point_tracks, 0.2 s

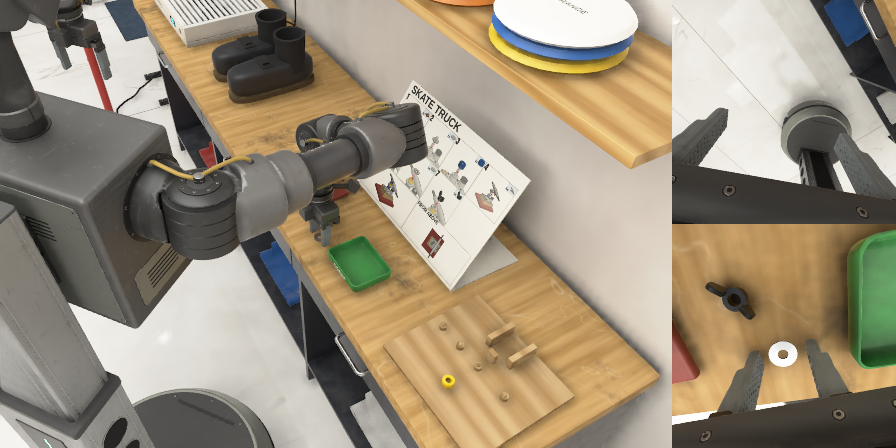R -39 24 1397, 1 70 71, 52 61 -60, 44. L -592 -369 1380, 1 70 71, 92 28 -28, 110. Base. Camera 1024, -1 -70 -71
0: (317.4, 196.5, 1.312)
1: (312.1, 225.1, 1.417)
2: (325.6, 241.6, 1.378)
10: (68.3, 19.3, 1.295)
11: (107.4, 73.1, 1.362)
12: (63.7, 62.1, 1.399)
base: (0.000, 0.000, 0.000)

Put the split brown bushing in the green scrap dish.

0: (316.8, 190.1, 1.303)
1: (311.5, 219.3, 1.408)
2: (325.1, 235.7, 1.370)
